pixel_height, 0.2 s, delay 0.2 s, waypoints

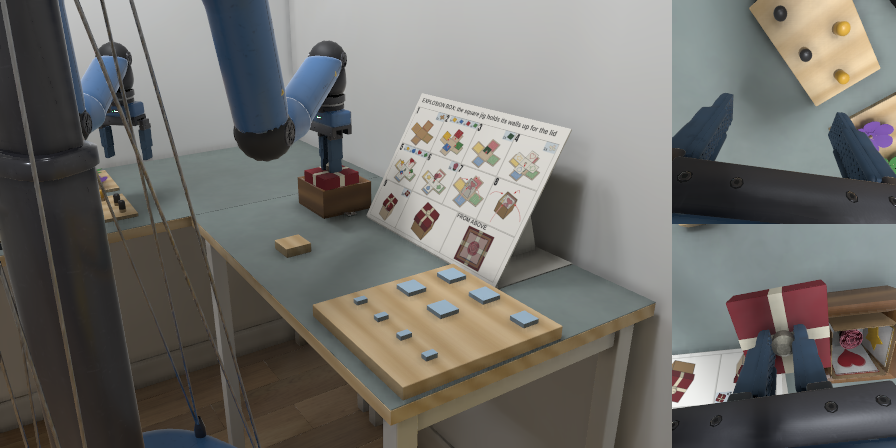R -22 399 1336, 0 100 -1, -55 1 84, 21. L -516 405 1507, 0 100 0, -96 0 28, 94. Base. Camera 533, -1 37 93, 100 3 0

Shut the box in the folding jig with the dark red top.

R331152134501501501496 L128152128 B501500500
